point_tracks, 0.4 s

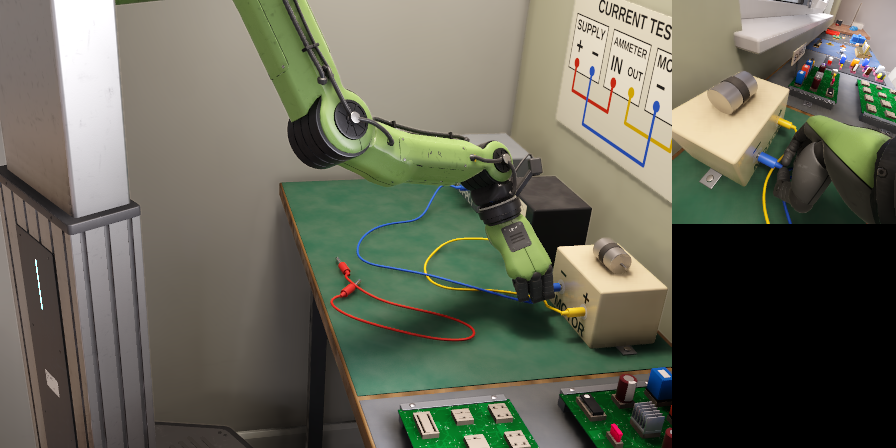R 315 109 1270, 25 72 65, 27 59 -76, 0, tips 17 36 107, 19 54 109, 6 43 74, -10 40 66. Base. Camera 670, 4 -90 -43
0: (527.5, 238.0, 1.193)
1: (532.0, 287.8, 1.278)
2: (537.8, 296.1, 1.263)
3: (0.017, 0.036, 0.107)
4: (0.019, 0.054, 0.109)
5: (0.006, 0.043, 0.074)
6: (-0.010, 0.040, 0.066)
base: (0.000, 0.000, 0.000)

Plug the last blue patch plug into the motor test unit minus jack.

0: (536.0, 237.6, 1.196)
1: (539.8, 287.2, 1.281)
2: (545.7, 295.5, 1.266)
3: (0.019, 0.048, 0.099)
4: (0.021, 0.041, 0.100)
5: (0.006, 0.043, 0.072)
6: (-0.010, 0.040, 0.063)
